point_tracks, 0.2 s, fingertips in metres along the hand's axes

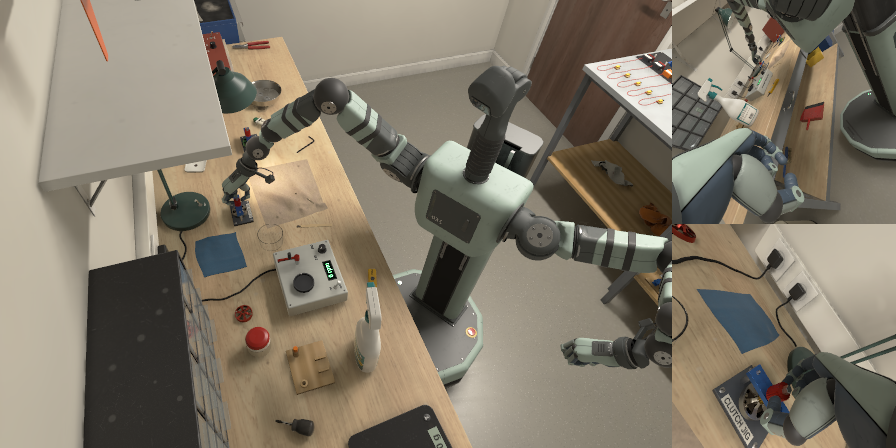R -311 -70 1393, -2 62 79, -88 36 -30, 10, tips 18 24 90, 14 55 93, 6 38 59, -9 35 53. L 564 319 1035, -2 61 79, 94 29 -20, 6, tips 14 -26 90, 15 -53 92, 5 -36 63, -9 -34 56. Base. Camera 1115, 2 -62 -79
0: (230.2, 174.2, 1.299)
1: (241.2, 199.2, 1.398)
2: (232.3, 202.5, 1.389)
3 thumb: (0.018, 0.024, 0.090)
4 index: (0.014, 0.055, 0.093)
5 middle: (0.006, 0.038, 0.059)
6 ring: (-0.009, 0.035, 0.053)
10: (599.5, 337.5, 0.941)
11: (580.3, 360.3, 1.033)
12: (568.6, 356.4, 1.038)
13 thumb: (0.014, -0.026, 0.090)
14 index: (0.015, -0.053, 0.092)
15 middle: (0.005, -0.036, 0.063)
16 ring: (-0.009, -0.034, 0.056)
base: (0.000, 0.000, 0.000)

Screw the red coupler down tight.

0: (230.2, 174.3, 1.298)
1: (241.3, 199.1, 1.398)
2: (232.0, 202.6, 1.388)
3 thumb: (0.010, 0.023, 0.089)
4 index: (0.021, 0.055, 0.092)
5 middle: (0.006, 0.038, 0.058)
10: (599.5, 337.5, 0.941)
11: (580.1, 360.2, 1.033)
12: (568.6, 356.4, 1.038)
14 index: (0.014, -0.053, 0.092)
15 middle: (0.005, -0.036, 0.062)
